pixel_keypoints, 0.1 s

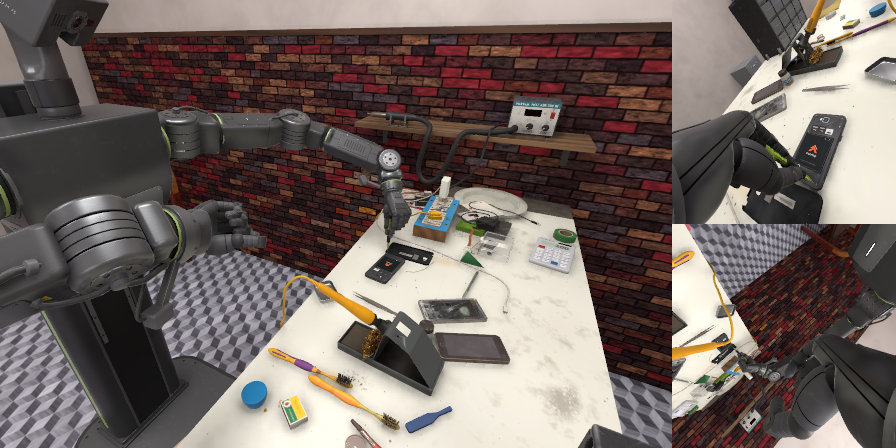R -102 18 472, 89 1 46, -46 -15 88, 16, tips 14 20 91, 14 59 92, 5 37 62, -8 34 56, -18 33 50. L 154 26 952, -10 92 38, -34 -39 86, 0, tips 16 -29 104, 14 -45 106, 5 -38 53, -8 -34 48, -17 -32 45. Camera 558, 0 -88 -48

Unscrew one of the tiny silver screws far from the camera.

R333518500431520505425514496t500499500i501500500m500499500r500500500l501500500 L558452506550510501555514504t500480492i504521490r500500500l500499500
